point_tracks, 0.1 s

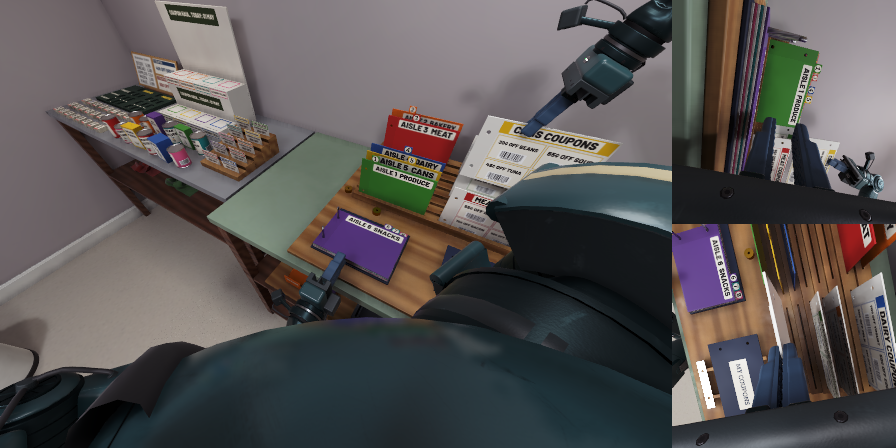R 368 -182 432, -30 50 81, 51 -64 58, 2. L 9 84 525, 48 -71 52, -4 -61 -79, 18. Base. Head -35 49. Camera 515, 0 -66 -75
0: (611.3, 57.6, 0.334)
1: (529.8, 129.0, 0.426)
2: (530.0, 124.5, 0.438)
10: (310.6, 306.5, 0.462)
11: (338.5, 255.6, 0.510)
12: (338.9, 263.5, 0.540)
base: (0.000, 0.000, 0.000)
head: (-0.619, 0.852)

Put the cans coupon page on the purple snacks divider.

0: (605.2, 36.0, 0.322)
1: (523.2, 115.6, 0.407)
2: (522.8, 112.6, 0.420)
10: (303.6, 306.6, 0.457)
11: (331.0, 252.4, 0.487)
12: (333.2, 258.6, 0.520)
